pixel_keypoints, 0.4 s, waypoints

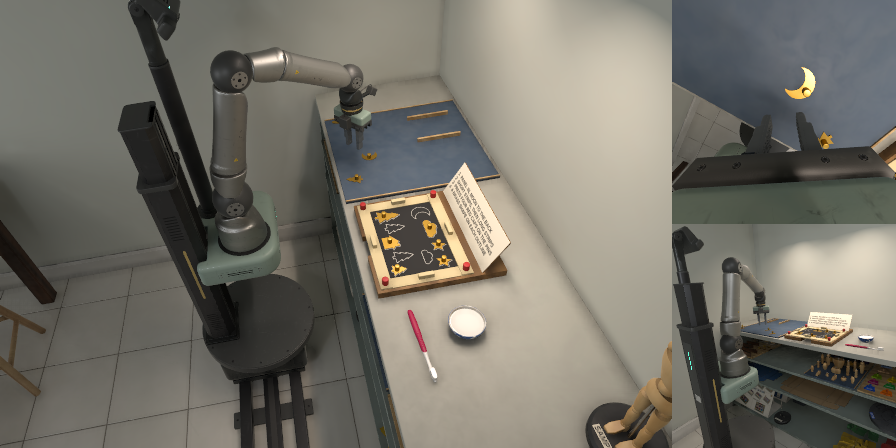R 58 -255 1575, 8 70 71, 75 42 -51, 32. Base. Camera 1010, -8 -70 -71

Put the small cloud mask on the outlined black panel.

R503294565499340559513344565 B500500500
